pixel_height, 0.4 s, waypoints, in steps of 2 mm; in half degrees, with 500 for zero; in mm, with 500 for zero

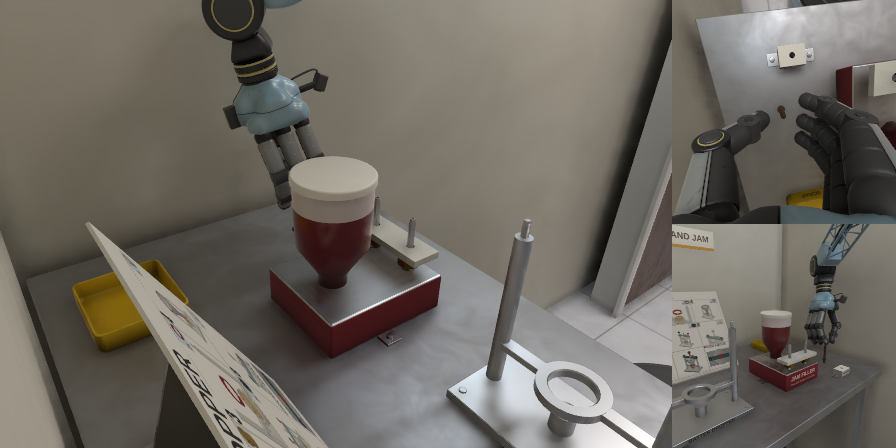R -65 367 773, 25 97 3, 41 -8 -91, 36, tips 0 -32 176, 30 27 178, 0 27 178, -30 28 178. Camera 1268, 1 50 87, 100 -1 0

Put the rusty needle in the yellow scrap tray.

R293183449500500500499t500502500i500500500m500501500r500500500
